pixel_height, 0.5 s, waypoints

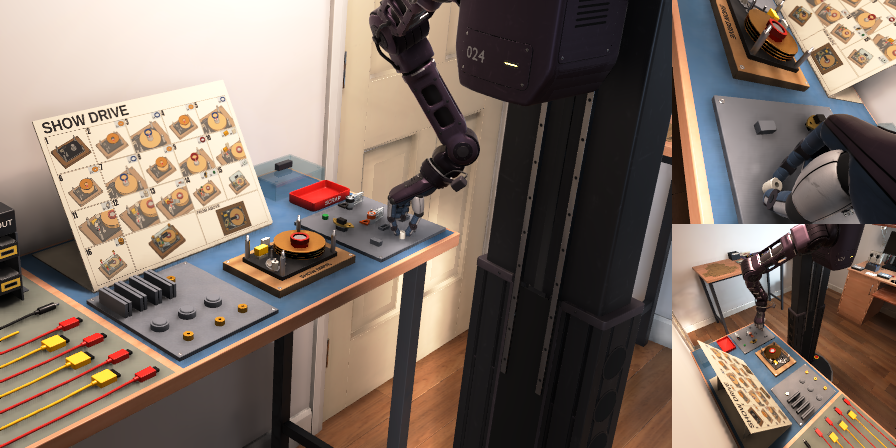R 171 729 1587, 0 100 0, -100 0 2, 1, tips 13 29 104, 13 49 105, 5 37 59, -8 34 53, -17 33 47. Base. Camera 754, 2 41 91, 100 -6 0

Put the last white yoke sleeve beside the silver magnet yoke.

R402224036500500500499t501507498i501493497m500500497r500500497l500500498 B500500500
